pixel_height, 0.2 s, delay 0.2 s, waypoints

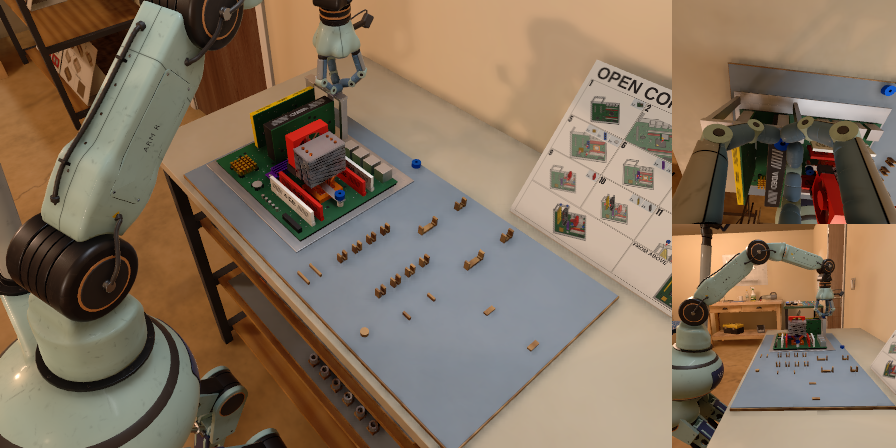R -17 597 985, 0 100 2, 26 2 -96, 10, tips 0 -13 133, 10 -1 131, -2 15 130. Base. Camera 726, -3 71 70, 100 4 0

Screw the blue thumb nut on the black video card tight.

R336088128499500500521t500491499i510511501m481500502 B500500500
